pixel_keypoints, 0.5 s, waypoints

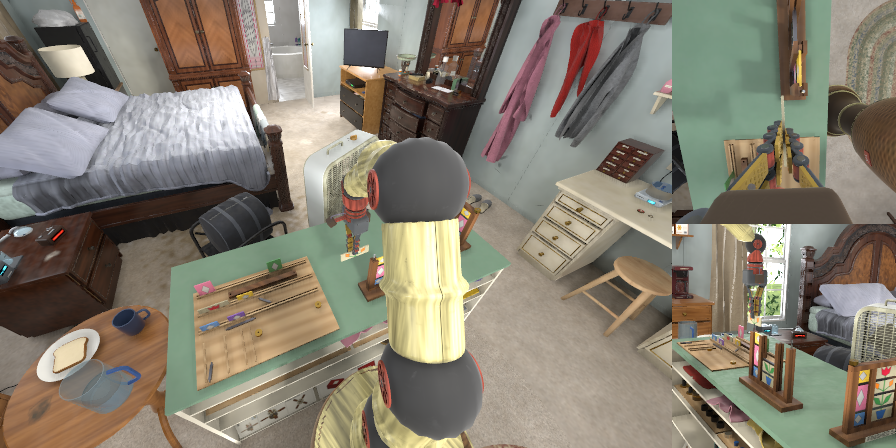R 64 89 900, 3 71 71, 40 64 -66, 3. Base. Camera 953, 0 -72 -69

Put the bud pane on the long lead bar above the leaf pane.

R559478500554514497555517504 B500500500
